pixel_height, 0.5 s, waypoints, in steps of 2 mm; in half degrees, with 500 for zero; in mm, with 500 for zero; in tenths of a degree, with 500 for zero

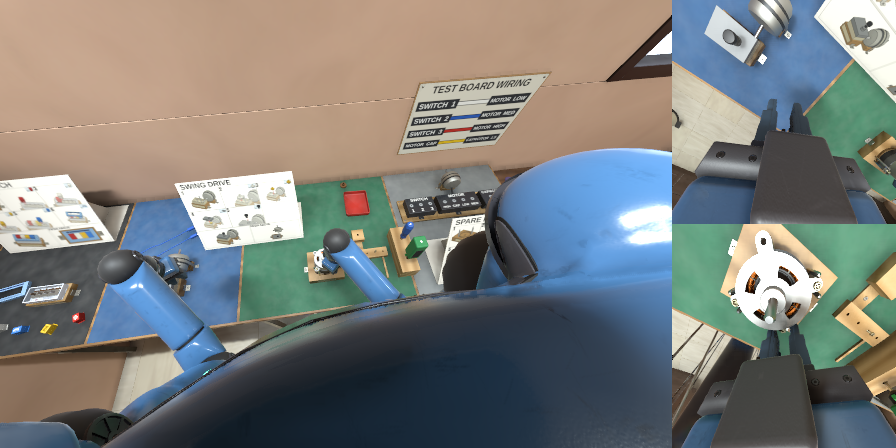R 1 795 262, 0 100 0, 60 0 80, 18. L -494 691 194, -12 98 17, 82 0 57, 22. Base. Camera 1740, 0 87 49, 100 0 0

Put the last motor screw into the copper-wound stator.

R336263487 L177276524 B500500500
